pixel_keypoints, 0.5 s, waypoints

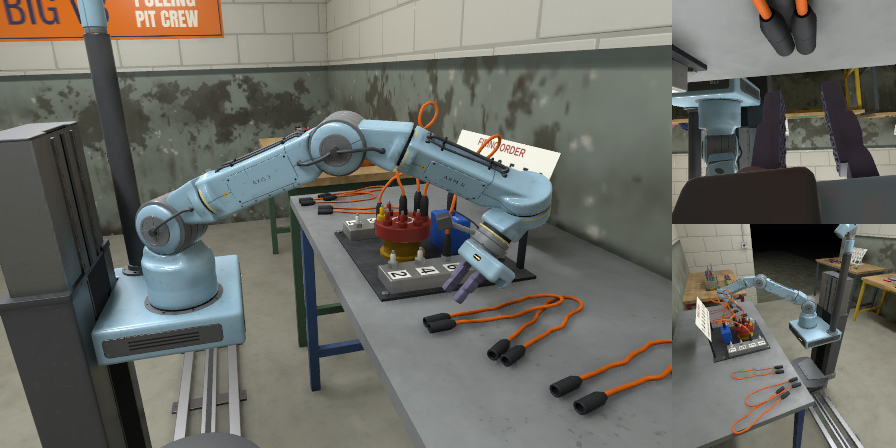R 205 111 793, -59 79 17, 27 39 -88, 25. Base. Camera 1297, -3 -94 -33

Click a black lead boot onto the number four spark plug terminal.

R660563473602614496613642505 B500500500
